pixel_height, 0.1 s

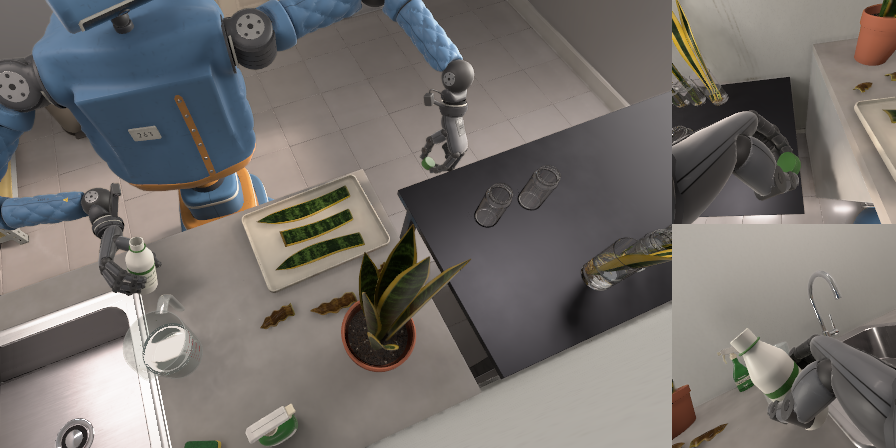R -430 864 334, 85 33 -41, -30 -34 -89, 37, tips 16 17 123, 26 69 125, 6 73 125, -15 76 121. L 234 898 648, -47 88 -7, -62 -27 73, 23, tips 16 -23 124, 25 -64 125, 6 -61 124, -14 -43 56. Camera 1134, -1 89 46, 100 1 0

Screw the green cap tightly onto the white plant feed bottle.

R145271270500500500485t503531492i499482495m500489497r500497500 L430161235500500500485t503477494i499514495m500509496r500500500
